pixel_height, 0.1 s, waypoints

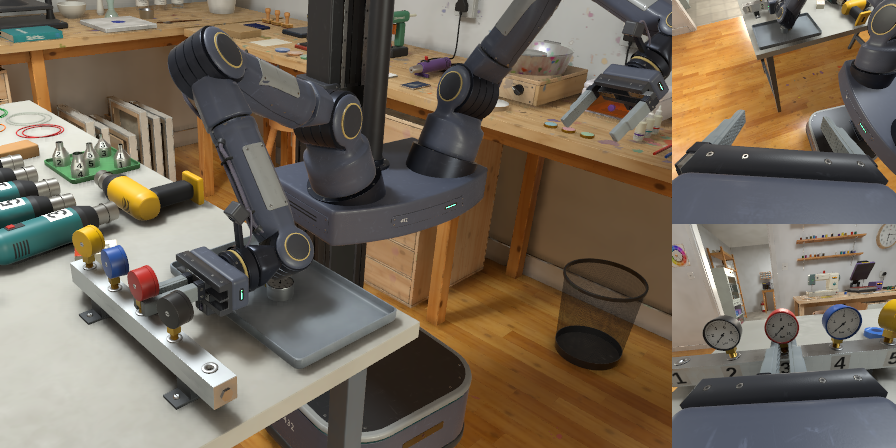R -220 476 726, -75 -1 -67, -67 0 75, 11. L 456 330 1106, -67 66 -34, -37 11 92, 110. Camera 545, 2 44 90, 100 -5 0

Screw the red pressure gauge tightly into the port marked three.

R147302069500524500489 L591124216500500500500
